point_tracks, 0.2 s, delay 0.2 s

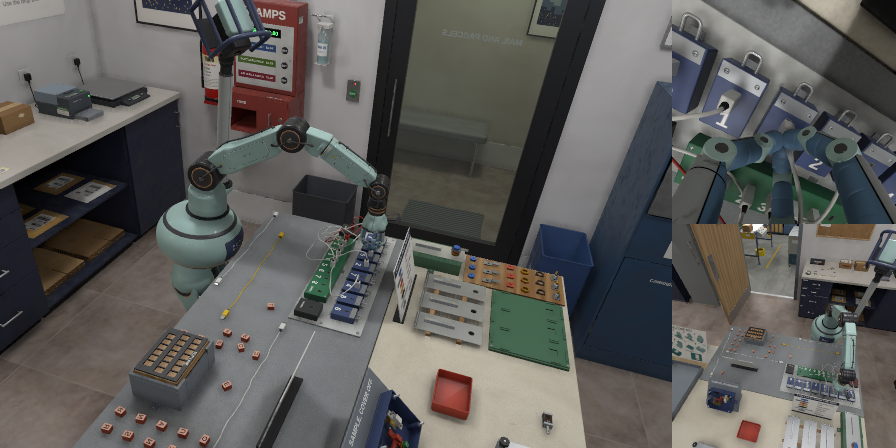R 135 85 1899, -7 85 52, -29 49 -82, 0, tips 0 -9 145, 7 2 145, -8 2 145. Base. Camera 2023, 8 -85 -53
0: (374.4, 218.3, 1.836)
1: (371.5, 244.2, 1.907)
2: (370.2, 247.0, 1.890)
3: (0.000, -0.009, 0.145)
4: (0.007, 0.002, 0.145)
5: (-0.008, 0.002, 0.145)
base: (0.000, 0.000, 0.000)

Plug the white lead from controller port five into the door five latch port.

0: (373.9, 222.9, 1.846)
1: (370.9, 248.4, 1.918)
2: (369.6, 251.2, 1.901)
3: (0.000, -0.005, 0.144)
4: (0.000, 0.000, 0.142)
5: (-0.001, 0.000, 0.142)
